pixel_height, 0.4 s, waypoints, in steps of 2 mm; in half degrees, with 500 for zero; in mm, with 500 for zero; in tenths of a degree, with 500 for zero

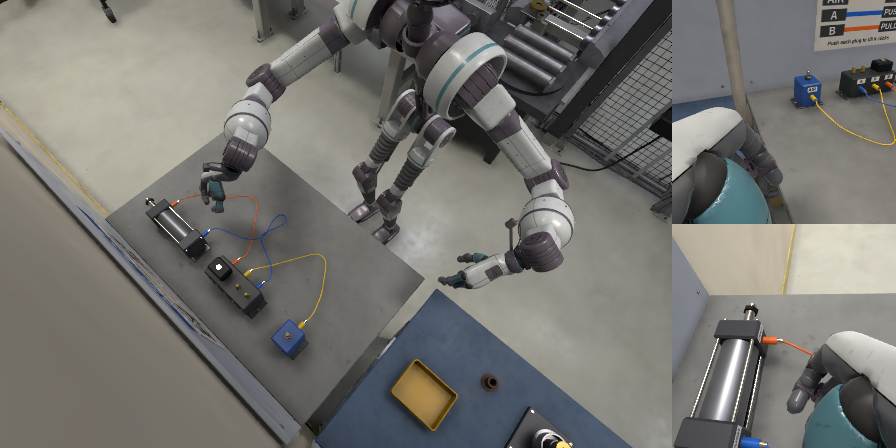R -361 1116 595, -17 77 -62, -61 42 68, 23, tips 24 28 134, 25 89 136, 9 55 92. L 405 1075 379, -36 86 36, 71 0 70, 50, tips 21 -10 153, 22 -106 154, 8 -55 93. Base. Camera 2110, 4 90 44, 100 -5 0

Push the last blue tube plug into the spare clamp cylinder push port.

R218186535488499511522t498484518i497516519m500500500 L452269518500500500501t500500500i499500500m500500500 B500500500
